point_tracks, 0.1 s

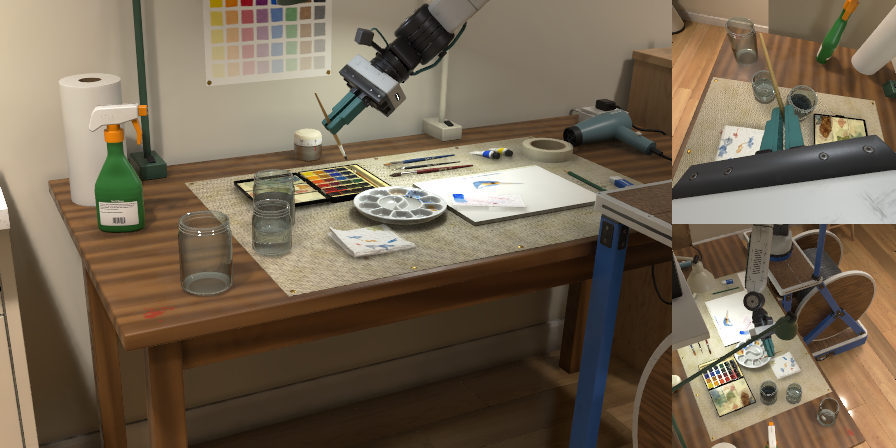R -6 -170 1476, -71 70 -6, -60 -56 57, 5. Camera 1332, 1 -93 -38
0: (381.1, 74.7, 1.483)
1: (335.7, 126.8, 1.469)
2: (327.1, 119.6, 1.483)

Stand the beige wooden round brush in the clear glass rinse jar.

0: (369.8, 74.5, 1.486)
1: (319.3, 121.1, 1.470)
2: (313.4, 115.7, 1.483)
